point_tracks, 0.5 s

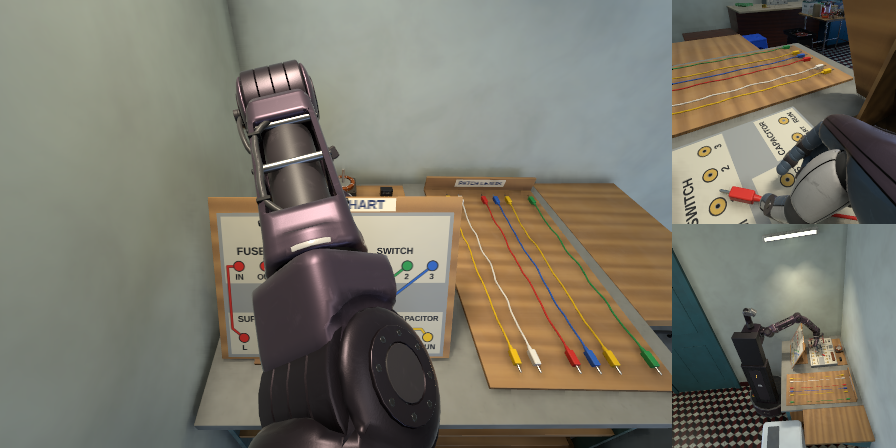R 63 -19 736, 40 27 87, 65 58 -48, 12, tips 13 22 104, 12 57 105, 6 37 62, -8 34 56, -18 33 50. Base. Head -80 42. Camera 573, 0 -74 -67
0: (342.2, 197.8, 0.632)
1: (356.8, 211.3, 0.744)
2: (365.9, 218.9, 0.729)
3: (0.013, 0.022, 0.104)
4: (0.012, 0.057, 0.105)
5: (0.006, 0.037, 0.062)
6: (-0.008, 0.034, 0.056)
7: (-0.018, 0.033, 0.050)
base: (0.000, 0.000, 0.000)
head: (-1.396, 0.734)

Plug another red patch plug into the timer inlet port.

0: (348.3, 197.7, 0.630)
1: (356.1, 216.4, 0.743)
2: (367.3, 221.7, 0.729)
4: (0.013, 0.056, 0.105)
7: (-0.018, 0.032, 0.050)
